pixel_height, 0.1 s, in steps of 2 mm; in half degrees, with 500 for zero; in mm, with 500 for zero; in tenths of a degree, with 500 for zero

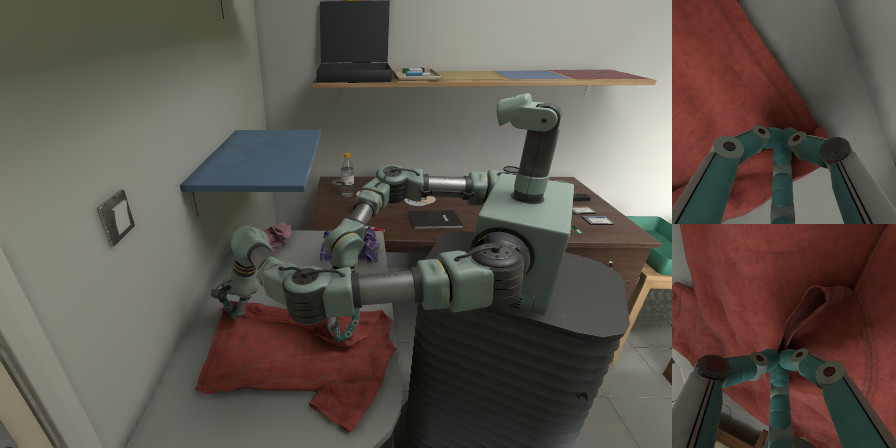R -1 723 731, -5 93 -37, 49 35 80, 0, tips 0 -13 144, 4 -1 147, -5 -2 146. L -298 732 833, -31 95 -1, -95 -31 6, 0, tips 0 4 147, 6 -4 145, -5 -5 147. Base. Camera 1543, -1 48 88, 100 2 0

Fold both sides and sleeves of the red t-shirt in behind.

R339335410500500500527t500516490i469486473m532487473 L233312406501496500534t500474482i473517477m530519474 B500500500
